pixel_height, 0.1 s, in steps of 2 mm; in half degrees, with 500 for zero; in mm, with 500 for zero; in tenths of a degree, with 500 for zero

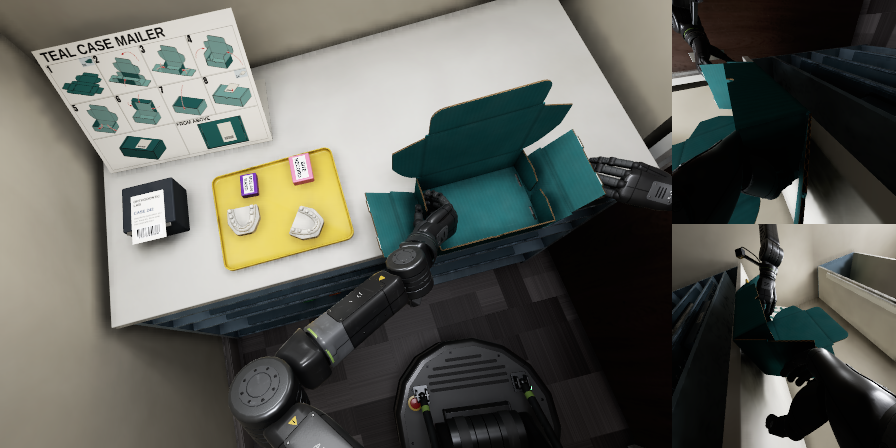R 448 785 338, -40 71 58, -87 -50 2, 57, tips 15 11 124, 21 83 125, 4 83 125, -12 83 122, -27 84 109. L 109 815 309, -26 56 79, -96 -14 -23, 0, tips 15 -39 124, 21 -52 125, 4 -51 124, -13 -49 122, -28 -51 109. Base. Camera 1704, -10 94 32, 99 10 0

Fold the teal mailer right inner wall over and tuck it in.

R584175468499483490494t500505500i500498500m500498500r500499500l500499500 L422209442502500501500t502485494i499508497m500503499r500500500l500499500 B500500500
